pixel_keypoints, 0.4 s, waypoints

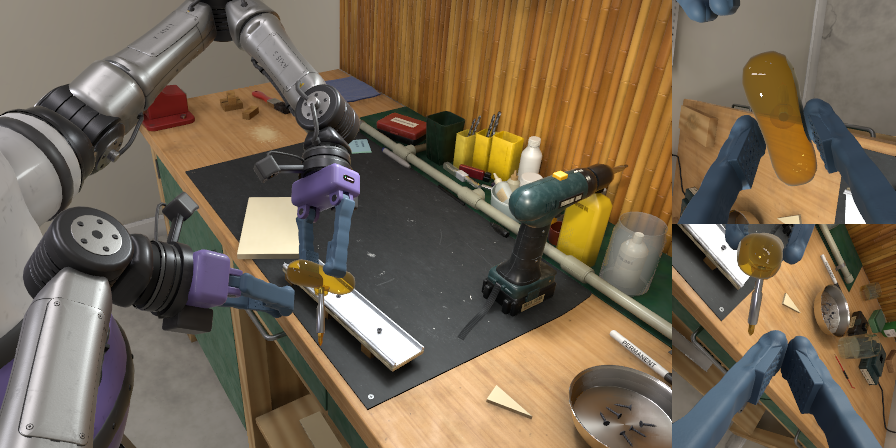R -61 82 627, 73 24 64, 68 -22 -70, 0. L -17 53 723, -3 94 -35, -67 24 70, 29. Camera 1513, 0 -83 -55

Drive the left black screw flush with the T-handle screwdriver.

R370583583450600586461600589 L470355647463470646474466681
